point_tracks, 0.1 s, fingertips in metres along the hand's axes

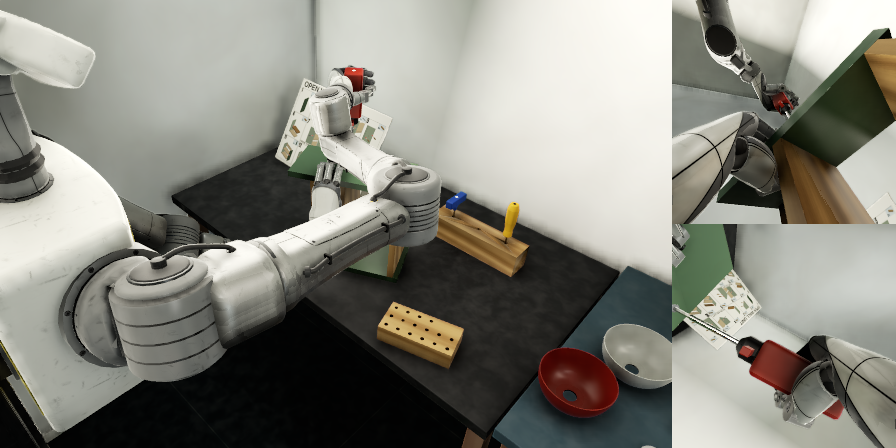R 78 -321 1223, 78 -27 57, -61 -52 59, 0, tips 18 42 128, 24 55 131, 6 49 130, -11 56 129. L -2 -124 1322, 11 -65 75, 2 76 66, 10, tips 18 -45 132, 28 -70 137, 7 -71 138, -11 -72 132. Base. Camera 1736, 0 -79 -61
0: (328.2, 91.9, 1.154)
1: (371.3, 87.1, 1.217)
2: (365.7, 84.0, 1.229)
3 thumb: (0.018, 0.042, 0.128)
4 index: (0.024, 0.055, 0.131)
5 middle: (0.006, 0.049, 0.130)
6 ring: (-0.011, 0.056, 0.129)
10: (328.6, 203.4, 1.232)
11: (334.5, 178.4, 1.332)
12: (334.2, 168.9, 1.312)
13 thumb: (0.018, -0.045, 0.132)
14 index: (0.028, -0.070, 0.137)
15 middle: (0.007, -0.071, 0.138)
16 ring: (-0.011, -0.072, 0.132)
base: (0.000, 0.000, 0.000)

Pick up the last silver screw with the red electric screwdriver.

0: (328.6, 93.3, 1.157)
1: (371.6, 88.6, 1.220)
2: (366.0, 85.5, 1.232)
3 thumb: (0.007, 0.059, 0.122)
4 index: (0.023, 0.047, 0.127)
6 ring: (-0.011, 0.054, 0.128)
10: (328.4, 205.2, 1.237)
11: (333.9, 179.2, 1.334)
12: (333.7, 172.7, 1.321)
13 thumb: (0.021, -0.071, 0.118)
14 index: (0.022, -0.043, 0.127)
15 middle: (0.006, -0.051, 0.130)
16 ring: (-0.011, -0.066, 0.130)
